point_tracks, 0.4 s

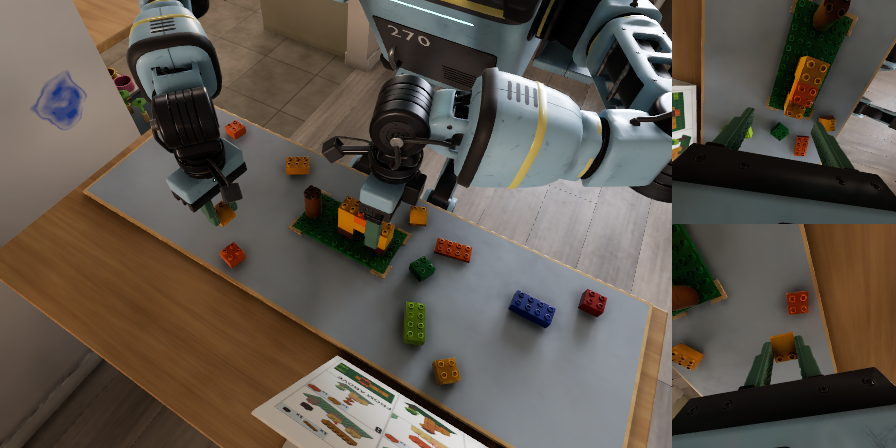R -197 -23 716, -1 56 83, -63 64 -44, 30. L 75 -8 655, -1 57 82, 46 -73 51, 80. Base. Camera 660, 1 -57 -82
0: (203.5, 162.6, 0.616)
1: (231.8, 200.9, 0.727)
2: (210.0, 219.2, 0.705)
10: (392.4, 166.4, 0.556)
11: (394.9, 196.1, 0.681)
12: (369.6, 242.0, 0.629)
base: (0.000, 0.000, 0.000)

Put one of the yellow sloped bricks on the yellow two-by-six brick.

0: (264.7, 155.5, 0.587)
1: (277.9, 202.1, 0.691)
2: (269.9, 209.8, 0.682)
10: (441.5, 217.0, 0.509)
11: (431.0, 238.0, 0.635)
12: (415.3, 294.4, 0.580)
